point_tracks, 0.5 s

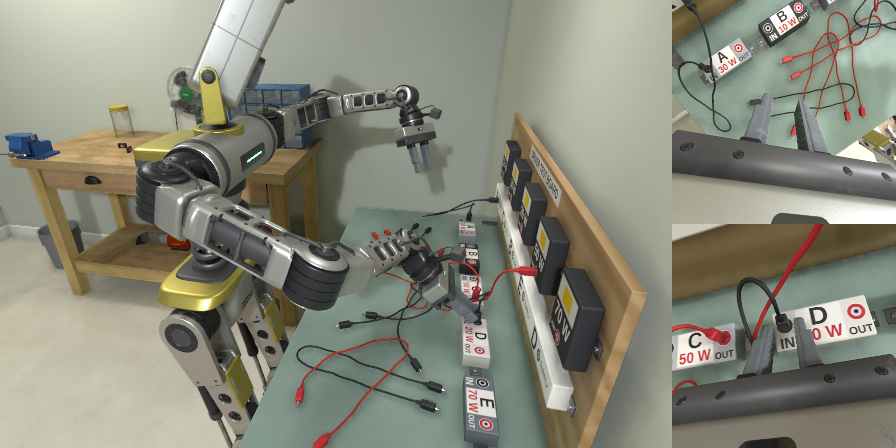R 286 187 885, 72 68 14, -24 44 -87, 24. L 252 -164 1203, 25 97 6, -86 25 -44, 27. Base. Camera 1474, -3 -90 -44
0: (430.3, 273.9, 0.867)
1: (468.7, 304.7, 0.904)
2: (469.7, 317.5, 0.866)
10: (412.3, 125.8, 1.196)
11: (415.8, 167.9, 1.192)
12: (428.2, 165.0, 1.213)
base: (0.000, 0.000, 0.000)

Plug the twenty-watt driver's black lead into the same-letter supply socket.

0: (418.7, 255.3, 0.834)
1: (449.7, 287.7, 0.892)
2: (454.9, 300.5, 0.849)
10: (412.2, 125.8, 1.196)
11: (415.7, 167.9, 1.192)
12: (428.1, 165.0, 1.213)
